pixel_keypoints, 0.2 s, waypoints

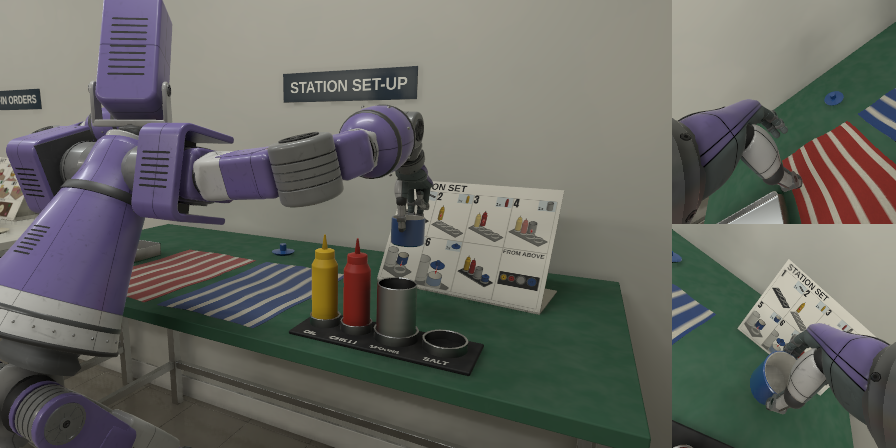R 157 -4 1020, 0 98 19, 47 -17 87, 65, tips 15 6 125, 24 86 126, 6 86 125, -10 42 56. L -444 -112 1411, 0 98 20, -47 17 -86, 70, tips 15 -4 125, 24 -88 126, 6 -89 126, -10 -40 66. Base. Camera 402, 0 -98 -19

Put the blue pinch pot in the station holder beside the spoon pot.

R586422450579515456590505447t501517500i499491500m500490499r500500500 L349382500339445497363440503t500501500i500500500m500500500r500500500 B500500500
